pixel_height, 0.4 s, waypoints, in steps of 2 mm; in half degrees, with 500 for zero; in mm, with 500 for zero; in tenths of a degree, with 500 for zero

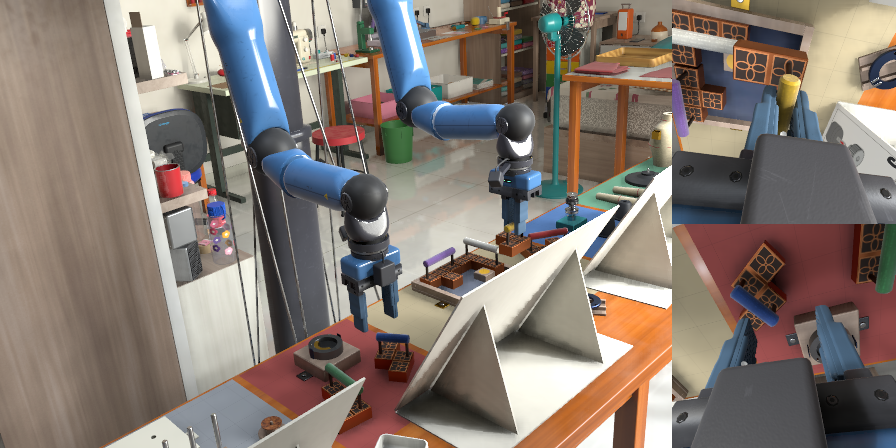R 12 606 1077, 1 100 1, -81 1 -59, 56. L 320 579 1360, -1 100 0, 66 0 -75, 15. Base. Camera 1501, -4 37 93, 100 10 0

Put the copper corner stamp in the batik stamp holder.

R339358438499503501500 L514225461500500500485 B500500500
